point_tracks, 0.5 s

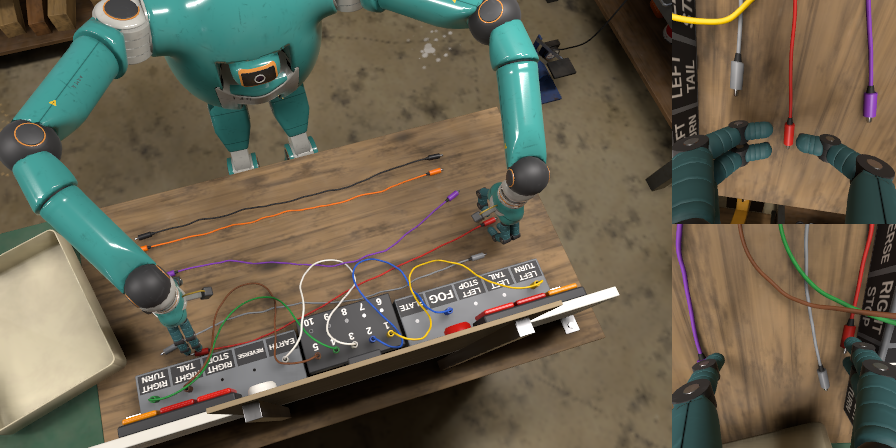R -314 189 1074, -1 37 93, 30 89 -34, 126, tips 0 -75 145, 12 73 147, -12 74 146. L 345 -4 1157, -2 35 94, -43 -85 31, 22, tips 0 20 130, 12 -19 131, -12 -19 131. Base. Camera 1110, 1 -35 -94
0: (167.1, 300.9, 0.962)
1: (176.9, 281.3, 1.099)
2: (191.1, 348.0, 1.048)
3: (0.000, -0.075, 0.145)
4: (0.012, 0.073, 0.147)
5: (-0.012, 0.074, 0.146)
10: (506.4, 200.1, 1.045)
11: (484.1, 213.4, 1.164)
12: (493.9, 229.3, 1.151)
13: (0.000, 0.020, 0.130)
14: (0.012, -0.019, 0.131)
15: (-0.012, -0.019, 0.131)
base: (0.000, 0.000, 0.000)

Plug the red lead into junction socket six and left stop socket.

0: (167.3, 303.0, 0.959)
1: (177.0, 283.0, 1.095)
2: (191.3, 350.0, 1.045)
3: (0.000, -0.074, 0.145)
4: (0.012, 0.074, 0.147)
10: (506.4, 200.3, 1.045)
11: (484.1, 213.5, 1.164)
12: (493.9, 229.4, 1.151)
